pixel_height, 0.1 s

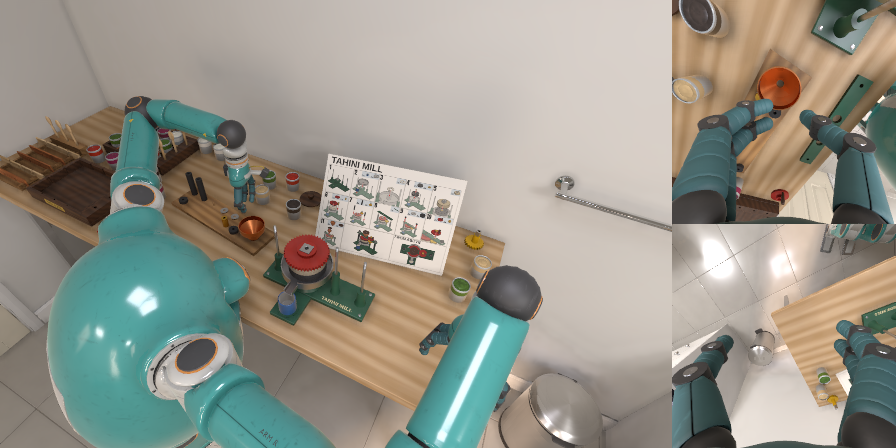R 227 618 263, 1 100 0, -66 0 75, 115, tips 0 -67 146, 12 65 147, -12 66 147. L -249 751 825, 1 100 0, -10 1 -99, 29, tips 0 26 145, 12 -20 146, -12 -20 146. Base. Camera 926, 2 71 70, 100 -3 0

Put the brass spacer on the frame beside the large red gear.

R458371308500500500499t500500500i500500500m500500500 L237203153500512500493t500495500i500500500m500500500
